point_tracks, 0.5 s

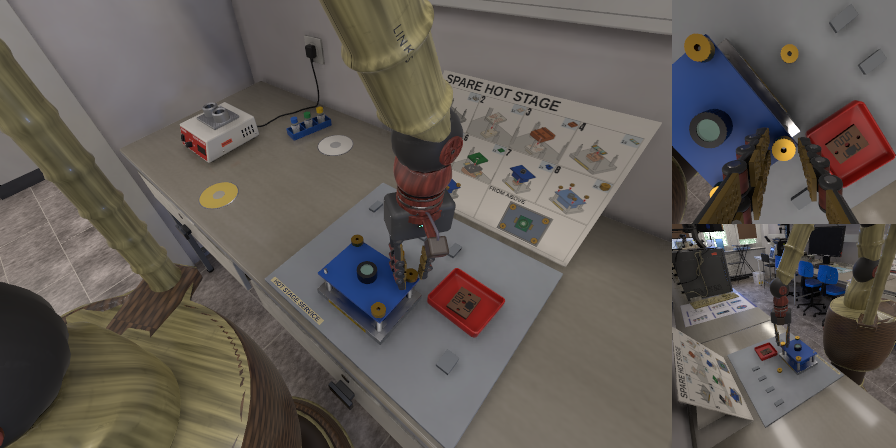R 136 85 593, 10 68 73, 98 -19 4, 31. Base. Camera 615, -10 -68 -73
0: (415.2, 225.4, 0.506)
1: (396.5, 273.1, 0.592)
2: (424.2, 267.5, 0.594)
base: (0.000, 0.000, 0.000)

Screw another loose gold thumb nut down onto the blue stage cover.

0: (415.1, 225.2, 0.505)
1: (407.1, 281.6, 0.577)
2: (412.7, 258.7, 0.609)
